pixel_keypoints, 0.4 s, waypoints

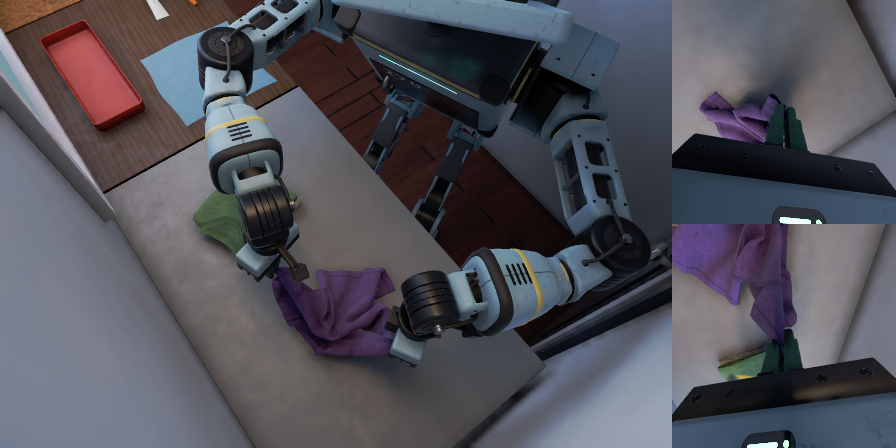R -121 85 946, -7 49 87, -59 68 -43, 4. L 120 214 900, -6 50 86, -39 79 -48, 4. Base. Camera 1827, 2 -43 -90

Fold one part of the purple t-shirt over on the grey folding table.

R421488443426538445415554439 L585636428564688429568675428 B500500500
